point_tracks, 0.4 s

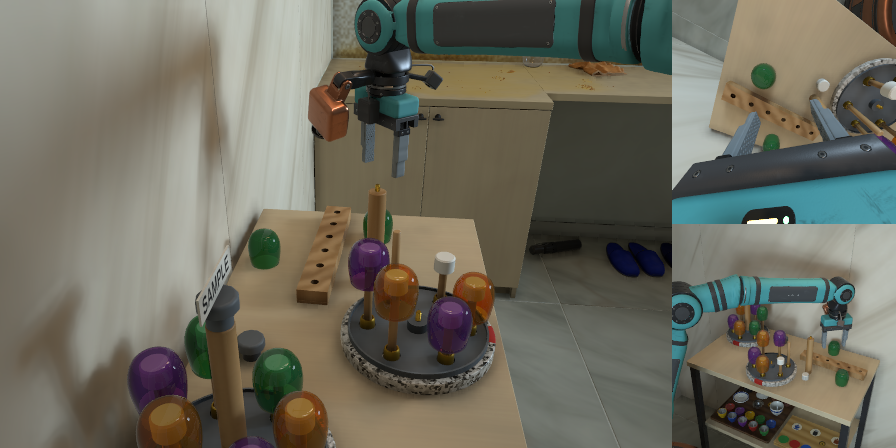R 79 -105 948, -1 88 47, 56 39 -73, 71. Camera 1316, 0 -88 -47
0: (385.0, 90.9, 0.892)
1: (365.5, 153.0, 0.981)
2: (399.0, 169.7, 0.915)

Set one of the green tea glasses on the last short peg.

0: (381.1, 126.8, 0.971)
1: (358.9, 183.3, 1.052)
2: (399.1, 196.4, 1.002)
